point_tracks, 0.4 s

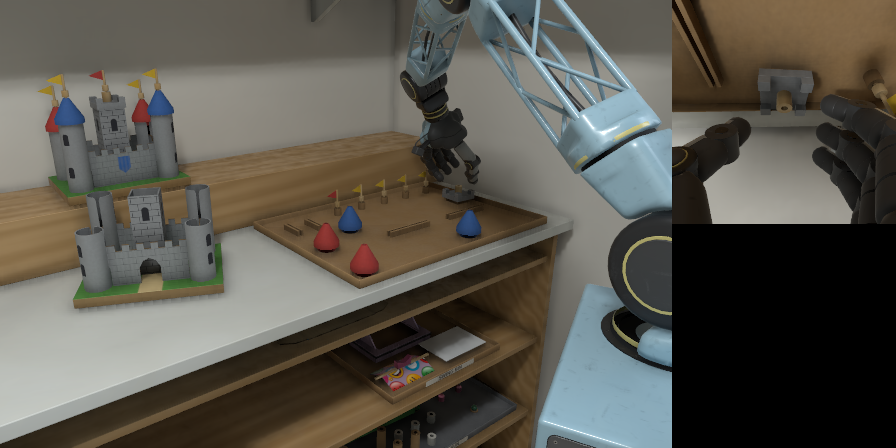R 314 -134 1441, 41 71 58, -55 -31 78, 65, tips 0 -46 176, 30 43 178, 0 43 178, -30 43 178. Camera 455, -2 -94 -34
0: (443.3, 133.2, 1.372)
1: (469.6, 174.7, 1.408)
2: (445.8, 166.6, 1.474)
3: (0.000, -0.046, 0.176)
4: (0.030, 0.043, 0.178)
5: (0.000, 0.043, 0.178)
6: (-0.030, 0.043, 0.178)

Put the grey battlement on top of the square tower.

0: (442.4, 147.0, 1.384)
1: (468.7, 187.8, 1.420)
2: (444.9, 179.3, 1.487)
